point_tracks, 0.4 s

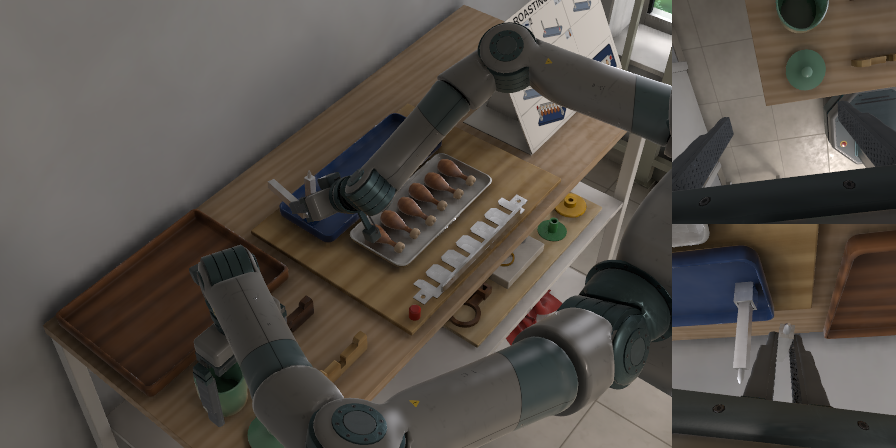R -71 -38 1833, -51 8 86, -79 37 -50, 15. L -133 249 1395, 3 69 72, 66 -56 51, 128. Base. Camera 1415, -3 -69 -72
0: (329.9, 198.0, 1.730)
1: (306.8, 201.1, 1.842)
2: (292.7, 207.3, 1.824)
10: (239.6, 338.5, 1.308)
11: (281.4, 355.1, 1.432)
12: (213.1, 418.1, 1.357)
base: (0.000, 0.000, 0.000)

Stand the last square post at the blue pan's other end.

0: (348.2, 137.9, 1.697)
1: (321.4, 150.3, 1.804)
2: (312.6, 150.5, 1.794)
10: (239.7, 338.5, 1.308)
11: (281.3, 355.2, 1.432)
12: (213.0, 418.1, 1.357)
